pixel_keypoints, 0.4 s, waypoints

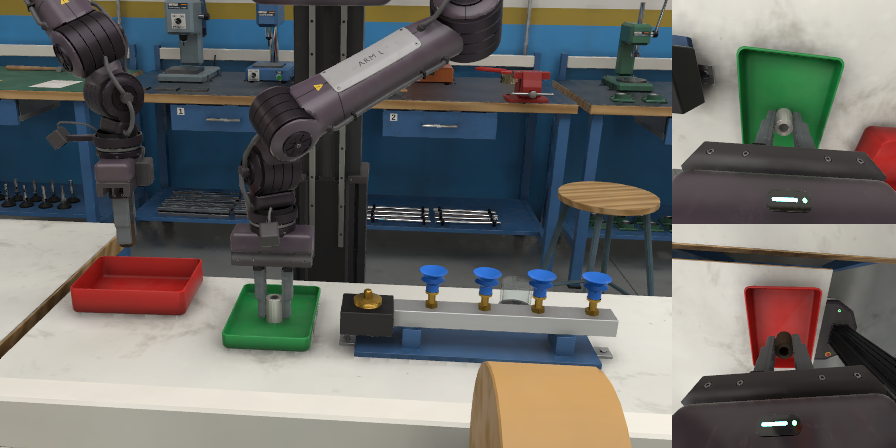R -317 12 1068, -1 94 33, -7 -33 94, 23. L -88 120 1015, -1 94 33, -100 -3 4, 23. Base. Camera 475, 1 -94 -33

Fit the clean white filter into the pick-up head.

R284396500289516504293506496 L436468488426587489449589489 B500500500
